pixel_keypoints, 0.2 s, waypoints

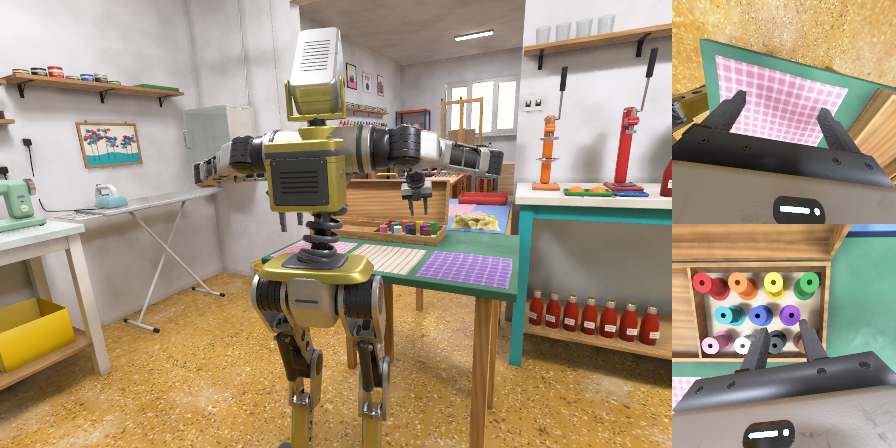R 328 -49 1351, 22 81 54, 95 -6 -30, 41. L -172 6 1349, 5 97 23, 47 -23 85, 100. Base. Camera 399, -5 -97 -23

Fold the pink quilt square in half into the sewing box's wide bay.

R573441495567483491585480495 L453458501463499497448508505 B500500500
